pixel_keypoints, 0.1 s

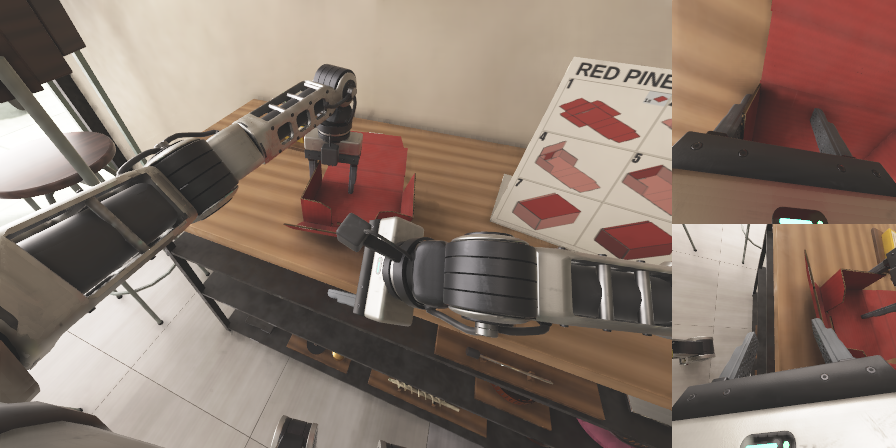R 11 62 383, -52 9 85, 20 -95 23, 70. L -7 -90 603, -2 72 70, 98 16 -13, 74. Base. Head 11 47. Camera 1253, 0 -68 -73

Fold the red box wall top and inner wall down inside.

R580533525509578520521485513 L499379525516456522474445518 B500500500
